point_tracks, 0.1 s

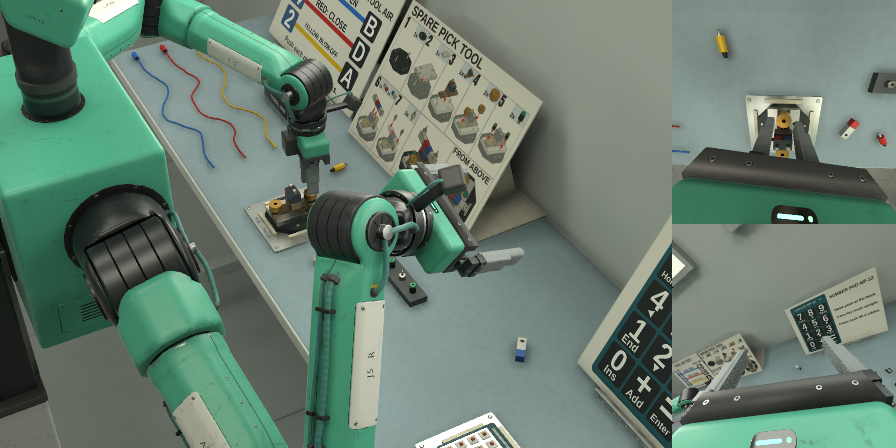R 168 -10 1204, 73 -6 68, 47 78 -42, 110. L -48 -77 1923, 2 77 64, 30 60 -74, 28. Base. Camera 2125, -2 -77 -64
0: (410.9, 220.6, 1.123)
1: (453.0, 171.1, 1.232)
2: (512.7, 258.9, 1.177)
10: (306.6, 126.5, 1.846)
11: (312.7, 188.5, 1.905)
12: (305.1, 173.3, 1.941)
base: (0.000, 0.000, 0.000)

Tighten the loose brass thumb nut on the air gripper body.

0: (411.1, 220.6, 1.123)
1: (453.2, 171.1, 1.232)
2: (513.0, 258.9, 1.177)
10: (306.9, 131.1, 1.852)
11: (318.7, 190.4, 1.917)
12: (299.9, 179.6, 1.943)
